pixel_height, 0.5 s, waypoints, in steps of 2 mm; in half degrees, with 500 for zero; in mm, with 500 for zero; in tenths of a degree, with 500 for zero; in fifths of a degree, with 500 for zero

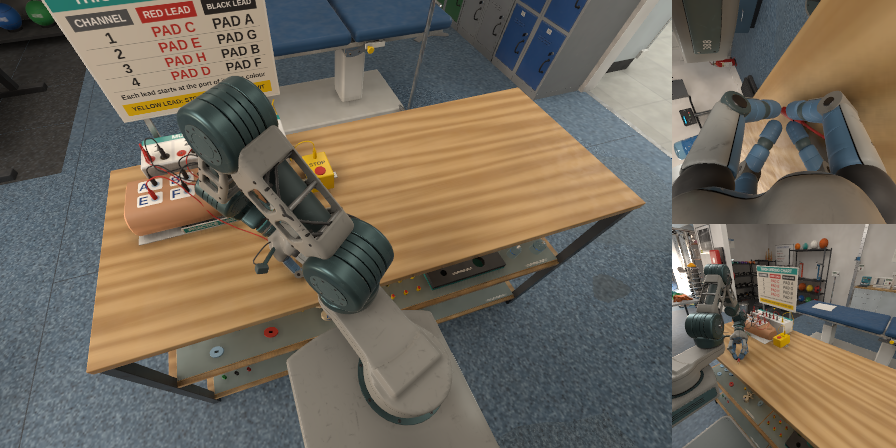R -23 684 342, 73 61 -31, -12 56 82, 16, tips 0 -18 156, 17 0 155, 0 17 155, -17 0 155. Base. Head -18 56. Camera 1527, 0 83 56, 100 0 0

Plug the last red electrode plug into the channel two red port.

R326262427500500500503t500500500i502500501m500502501r499500501 B500500500 E501500
